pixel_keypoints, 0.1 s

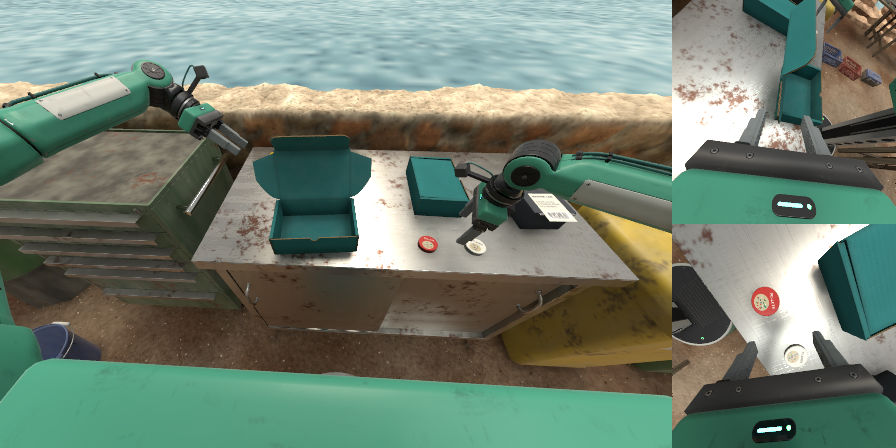R 331 6 580, -10 54 84, 37 -76 53, 82. L -256 -205 589, 75 53 39, 3 57 -82, 52. Base. Head 3 49. Camera 1437, 0 -66 -76

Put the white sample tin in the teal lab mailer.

R667456508639527496634481505 L357333496398389498407377498 B500500500
